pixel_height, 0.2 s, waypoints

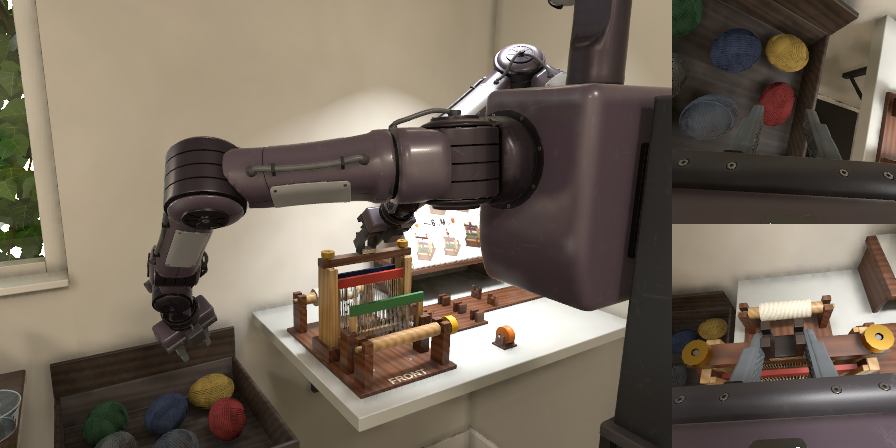R 72 270 1076, -37 64 67, 87 0 48, 39. L -296 466 946, -3 80 59, 72 -39 57, 42. Base. Camera 537, 0 21 98, 100 0 0

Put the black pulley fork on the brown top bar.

R367241265498500501523 L194346071 B501500500
